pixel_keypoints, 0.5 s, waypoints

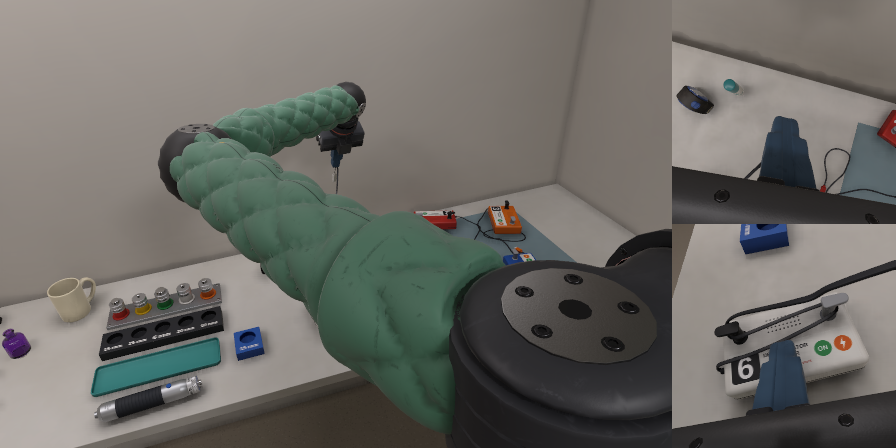R 4 200 1175, -69 71 14, -34 -49 80, 0. L -1 -166 1249, -13 56 82, 95 -18 27, 0. Camera 845, -8 -84 -54

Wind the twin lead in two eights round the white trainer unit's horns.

R533571503502626503499618503 L509419566508458563498461561
